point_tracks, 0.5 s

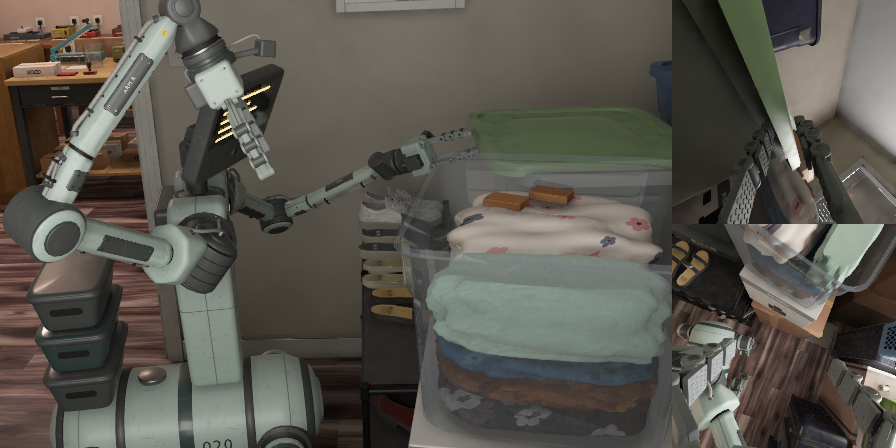R -101 -87 1135, 44 82 36, 13 34 -93, 116. L 300 -184 1769, 76 -17 -63, -44 -85 -30, 31. Camera 898, -4 -93 -35
0: (224.4, 89.8, 1.091)
1: (262.9, 151.0, 1.198)
2: (267.6, 176.5, 1.071)
10: (424.1, 153.6, 1.844)
11: (463.8, 131.4, 1.761)
12: (472.7, 151.4, 1.777)

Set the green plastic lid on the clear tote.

10: (434.9, 150.5, 1.826)
11: (475.6, 128.0, 1.743)
12: (484.4, 148.2, 1.758)
